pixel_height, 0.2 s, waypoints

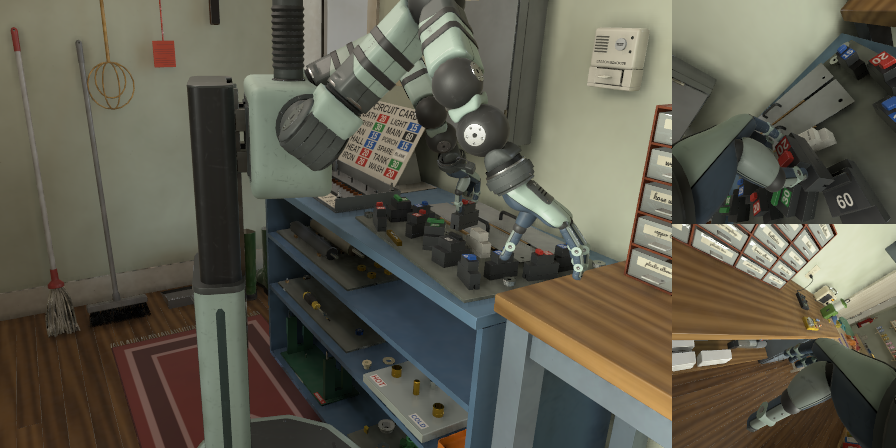R 292 319 753, 0 100 0, 88 0 -48, 81, tips 13 -10 103, 18 89 104, 3 90 105, -11 90 102. L 317 425 1334, 0 100 0, -76 0 -66, 24, tips 12 -14 104, 13 -64 105, 5 -38 53, -9 -36 48. Base. Camera 566, 0 33 94, 100 -1 0

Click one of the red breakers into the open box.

R540260247 L453197142500463500485t504460484i505540482m500500500r500500500 B500500500
